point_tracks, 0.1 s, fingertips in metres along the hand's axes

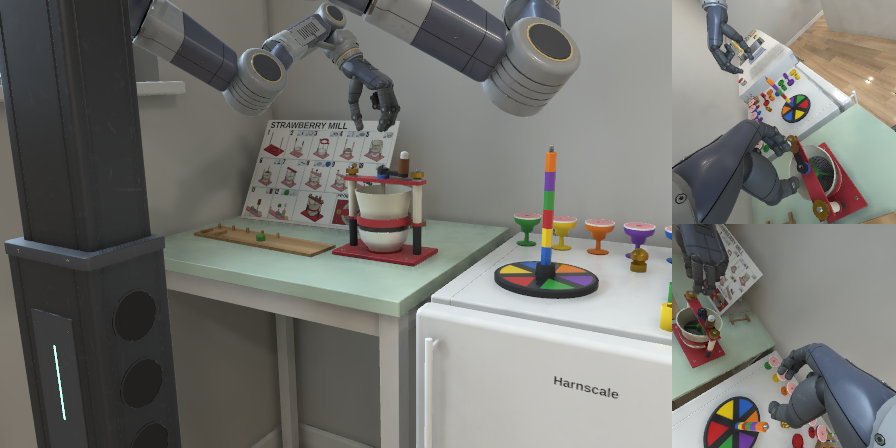R 327 -246 1077, 3 97 23, 13 -23 96, 40, tips 15 19 124, 24 75 125, 7 74 125, -10 40 66, -21 39 59. L 74 -206 1268, 4 97 24, -84 -10 54, 39, tips 15 -20 124, 24 -73 125, 6 -74 125, -10 -40 66, -21 -39 59. Base. Camera 1218, -3 -97 -23
0: (523.8, 11.6, 1.050)
1: (523.7, 83.5, 1.048)
2: (518.1, 83.1, 1.107)
3 thumb: (0.015, 0.019, 0.124)
4 index: (0.024, 0.075, 0.125)
5 middle: (0.007, 0.074, 0.125)
6 ring: (-0.010, 0.040, 0.066)
7 little: (-0.021, 0.039, 0.059)
10: (369.2, 63.8, 1.240)
11: (358.3, 123.3, 1.284)
12: (382.9, 123.7, 1.252)
13 thumb: (0.015, -0.020, 0.124)
14 index: (0.024, -0.073, 0.125)
15 middle: (0.006, -0.074, 0.125)
16 ring: (-0.010, -0.040, 0.066)
17 little: (-0.021, -0.039, 0.059)
base: (0.000, 0.000, 0.000)

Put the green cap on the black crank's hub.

0: (523.6, 11.7, 1.050)
1: (523.5, 83.6, 1.049)
2: (517.9, 83.1, 1.107)
4 index: (0.024, 0.074, 0.125)
5 middle: (0.006, 0.075, 0.125)
6 ring: (-0.010, 0.041, 0.066)
10: (347.3, 74.2, 1.265)
11: (336.7, 132.3, 1.309)
12: (361.2, 133.0, 1.276)
13 thumb: (0.015, -0.019, 0.124)
14 index: (0.024, -0.075, 0.126)
15 middle: (0.006, -0.075, 0.125)
